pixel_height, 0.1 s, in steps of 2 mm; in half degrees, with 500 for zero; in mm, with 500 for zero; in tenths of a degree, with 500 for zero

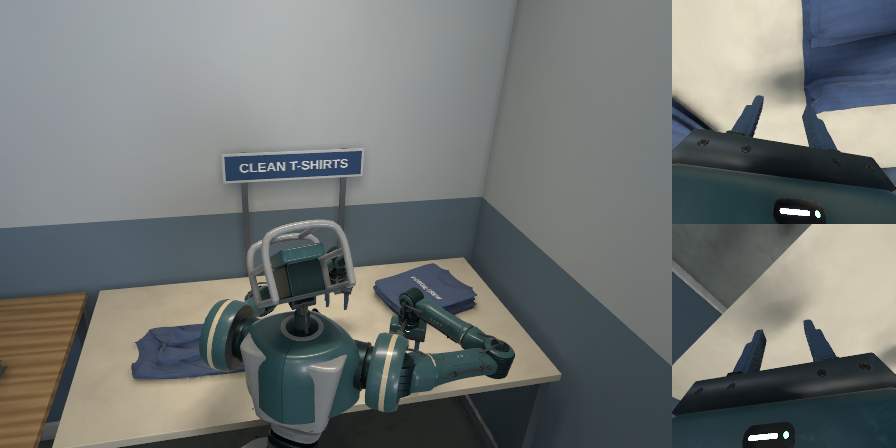R 260 1126 1286, 0 100 1, -97 0 23, 53. L 41 1126 1534, 3 100 7, -98 1 22, 56. Base. Camera 2045, 2 46 89, 100 -3 0

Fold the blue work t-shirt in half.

R393351455500494500500 L334304456500494500500
